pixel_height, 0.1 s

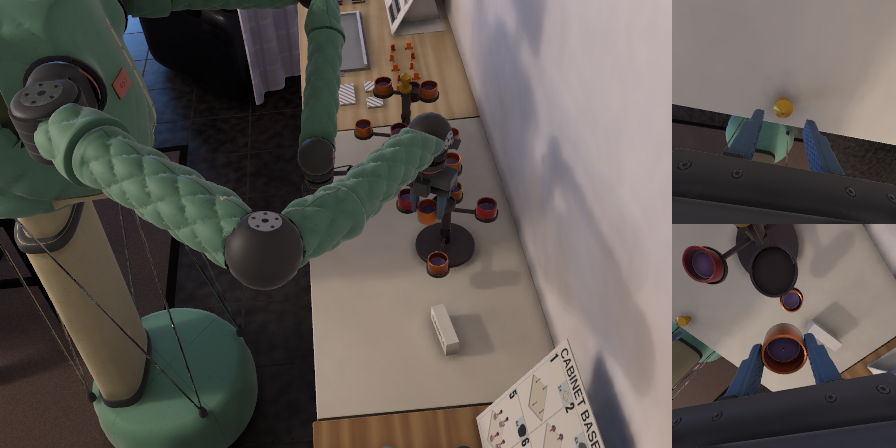R 110 1132 1124, 0 100 0, 88 0 -48, 47. L -134 1307 1283, 0 100 0, 4 0 -100, 47. Base. Camera 1397, -6 72 69, 100 8 0

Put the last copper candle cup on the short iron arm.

R436197267500500499490 L322219086500498500500 B500500500
